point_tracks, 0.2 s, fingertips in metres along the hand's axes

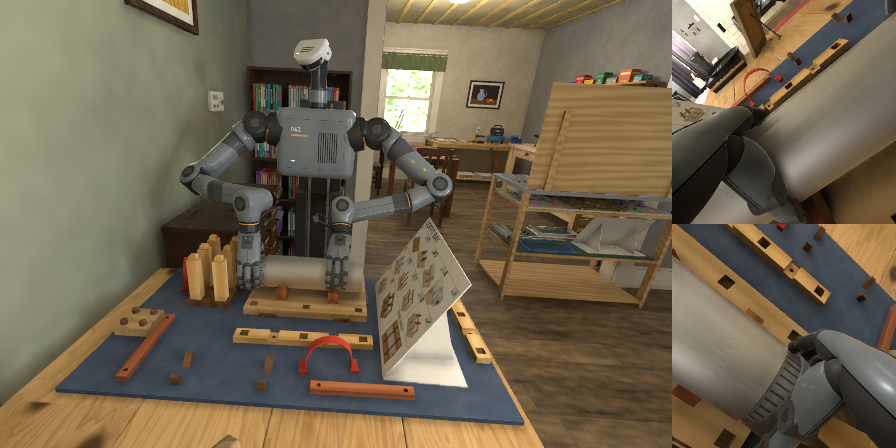R -248 142 1045, -2 64 77, -5 76 -64, 96, tips 17 -17 119, 30 110 121, 6 111 123, -18 111 119. L -8 166 1054, -5 94 34, 4 -34 94, 96, tips 12 6 123, 30 -112 118, 6 -106 124, -18 -110 119. Base. Camera 1322, 5 -94 -34
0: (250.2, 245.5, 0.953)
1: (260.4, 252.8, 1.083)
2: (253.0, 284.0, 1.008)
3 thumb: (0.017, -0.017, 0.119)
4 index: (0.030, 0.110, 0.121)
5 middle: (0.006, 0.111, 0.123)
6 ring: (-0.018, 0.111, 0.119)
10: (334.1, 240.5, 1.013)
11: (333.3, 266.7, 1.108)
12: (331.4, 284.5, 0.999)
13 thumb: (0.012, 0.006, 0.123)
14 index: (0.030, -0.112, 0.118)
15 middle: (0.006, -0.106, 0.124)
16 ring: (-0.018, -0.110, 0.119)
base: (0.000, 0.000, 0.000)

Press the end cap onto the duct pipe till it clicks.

0: (250.2, 245.6, 0.953)
1: (260.4, 252.9, 1.082)
2: (253.0, 284.1, 1.008)
3 thumb: (0.017, -0.016, 0.120)
4 index: (0.030, 0.108, 0.122)
5 middle: (0.006, 0.108, 0.124)
6 ring: (-0.018, 0.108, 0.121)
10: (333.8, 241.5, 1.013)
11: (333.1, 268.4, 1.103)
12: (331.4, 284.3, 1.006)
13 thumb: (0.013, -0.022, 0.126)
14 index: (0.030, -0.100, 0.122)
15 middle: (0.007, -0.094, 0.125)
16 ring: (-0.017, -0.107, 0.120)
